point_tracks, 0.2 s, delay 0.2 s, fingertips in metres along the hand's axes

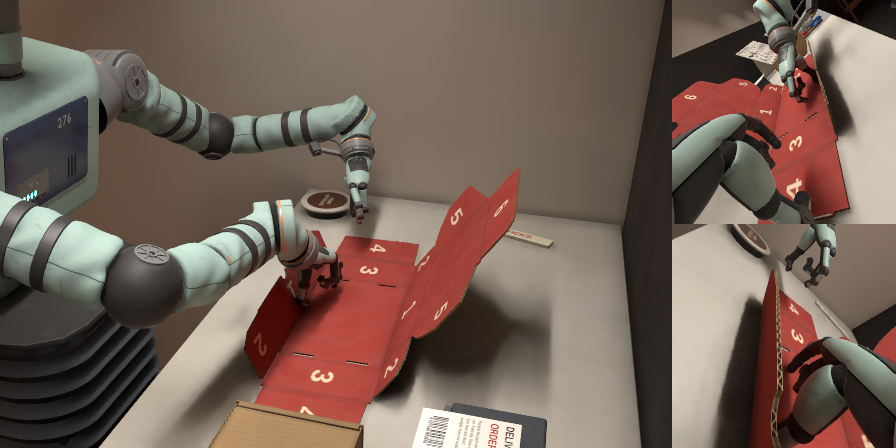R -25 117 1252, 4 87 49, 67 -39 63, 36, tips 13 6 95, 13 73 95, 5 37 62. L 38 -9 1411, 4 98 21, -13 -21 97, 36, tips 13 -6 95, 13 -73 95, 5 -36 62. Base. Camera 1467, 0 -90 -44
0: (315.4, 231.0, 1.194)
1: (307.6, 302.3, 1.234)
2: (331.0, 287.0, 1.270)
3 thumb: (0.013, 0.006, 0.095)
4 index: (0.013, 0.073, 0.095)
5 middle: (0.005, 0.037, 0.062)
10: (353.9, 153.6, 1.385)
11: (353.6, 215.4, 1.438)
12: (358.2, 221.4, 1.384)
13 thumb: (0.013, -0.006, 0.095)
14 index: (0.013, -0.073, 0.095)
15 middle: (0.005, -0.036, 0.062)
base: (0.000, 0.000, 0.000)

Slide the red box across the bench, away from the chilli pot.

0: (298.8, 228.7, 1.204)
1: (291.5, 299.5, 1.245)
2: (315.2, 284.5, 1.280)
5 middle: (0.005, 0.036, 0.061)
10: (352.0, 150.8, 1.414)
11: (351.7, 211.9, 1.464)
12: (356.3, 217.2, 1.409)
15 middle: (0.005, -0.036, 0.063)
